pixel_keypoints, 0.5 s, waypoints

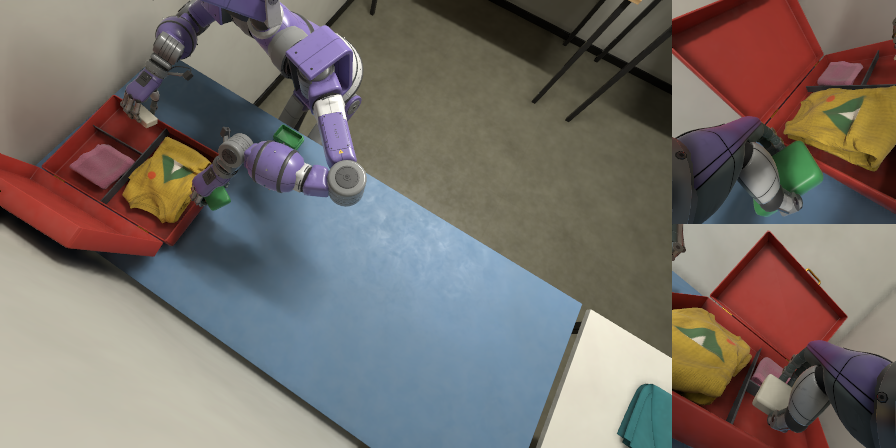R -614 -350 1113, -39 54 74, -47 57 -67, 40, tips 15 17 125, 21 72 125, 4 72 125, -13 72 121. L -369 -102 1042, -11 26 96, 87 -44 22, 61, tips 15 -9 124, 21 -85 125, 4 -85 125, -12 -85 122. Base. Camera 1899, 8 -32 -94

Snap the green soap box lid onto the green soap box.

R308288499315332495303339504t500519497i500490498m500495499r500498499 L367423500388441498367455501t500482498i500510499m500506499r500503500 B370490587
